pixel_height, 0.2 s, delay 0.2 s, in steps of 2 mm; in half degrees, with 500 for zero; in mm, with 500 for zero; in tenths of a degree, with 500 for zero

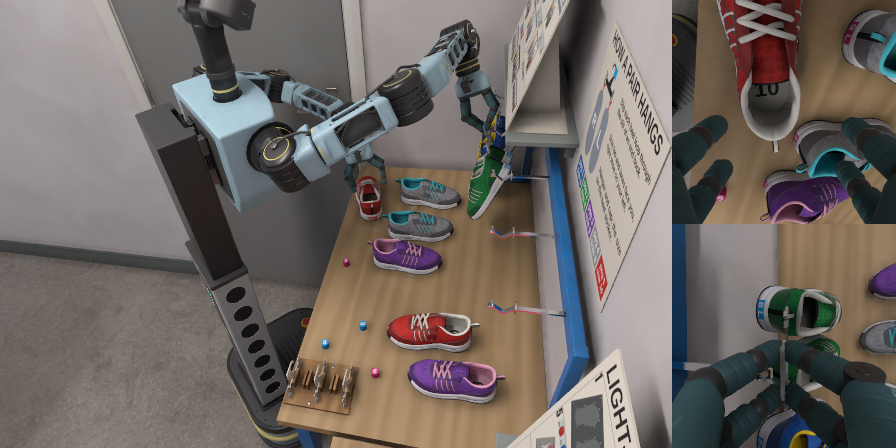R 298 679 1062, 27 87 -41, -90 38 22, 0, tips 19 -7 131, 19 6 130, -19 6 131, -19 -6 130. L -6 920 1182, 21 96 -18, 98 -20 4, 79, tips 18 48 131, 19 -47 131, -19 -47 131, -19 48 131. Base. Camera 1835, -8 67 73, 99 12 0

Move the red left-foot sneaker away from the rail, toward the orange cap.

R495125577499499496501t500521489i500464468m500461468r500535471 L367181457t500500500i500499500m500500500r500500500 B500500500
